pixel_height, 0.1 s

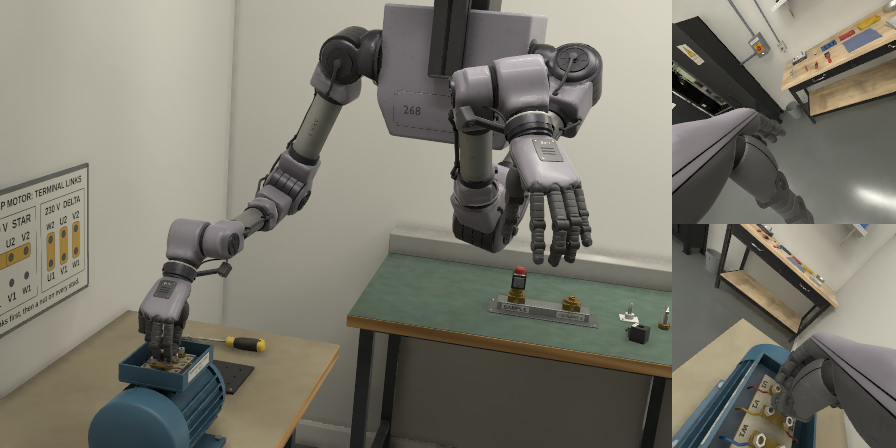R -265 658 1459, -1 100 1, -26 1 -96, 13, tips 15 33 124, 22 61 125, 5 61 125, -11 40 66, -27 38 60. L 271 284 1053, 0 100 0, -24 0 97, 96, tips 15 12 123, 26 -105 124, 5 -106 125, -16 -106 122, -40 -102 103. Base. Camera 883, 2 26 97, 100 -7 0

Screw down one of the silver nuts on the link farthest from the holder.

R168351226499450499499t499500501i500499500m500500500r500500499l500500500 L525241599 B500500500
